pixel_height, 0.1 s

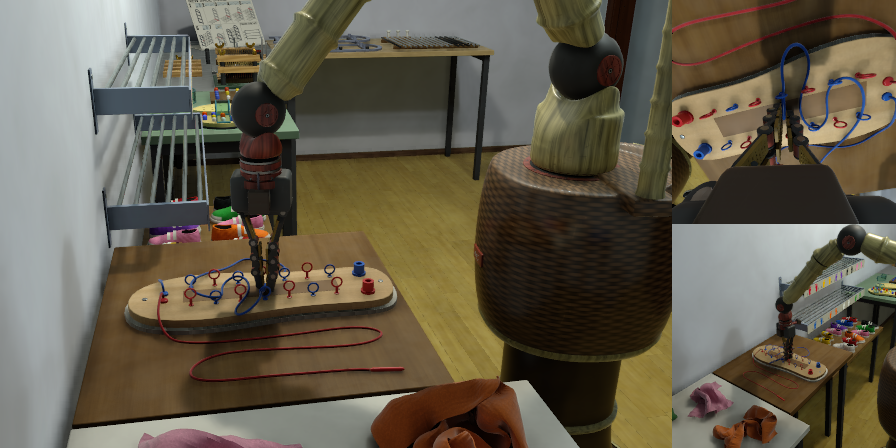R -111 510 1050, 1 100 0, -100 1 1, 5. Camera 556, 0 37 93, 100 -1 0

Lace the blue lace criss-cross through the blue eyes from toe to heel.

R275275046500538501495
